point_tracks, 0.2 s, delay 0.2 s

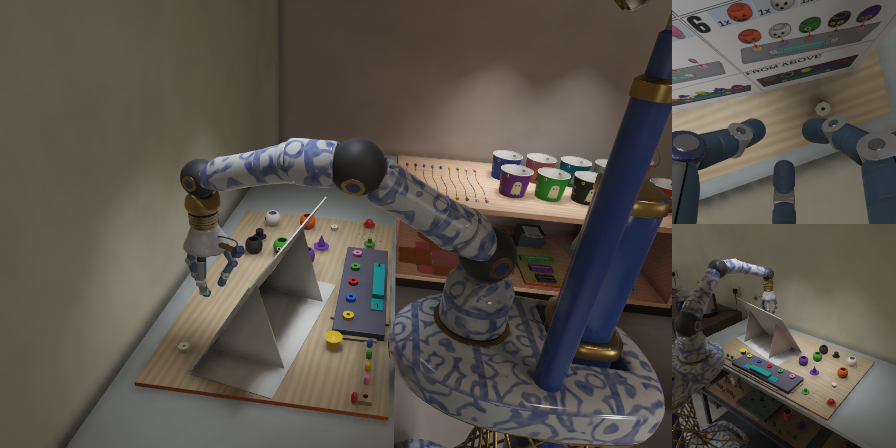R -278 131 1026, -5 88 47, -88 18 -44, 34, tips 0 -25 146, 22 12 147, -22 13 146. Base. Camera 787, 6 -88 -47
0: (204.4, 235.3, 0.970)
1: (220.7, 279.7, 1.038)
2: (196.3, 285.6, 1.014)
3: (0.000, -0.025, 0.146)
4: (0.022, 0.012, 0.147)
5: (-0.022, 0.013, 0.146)
base: (0.000, 0.000, 0.000)

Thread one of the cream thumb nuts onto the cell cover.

0: (179.0, 273.7, 0.977)
1: (196.2, 314.9, 1.046)
2: (172.1, 322.8, 1.018)
3: (0.000, -0.025, 0.147)
4: (0.022, 0.013, 0.146)
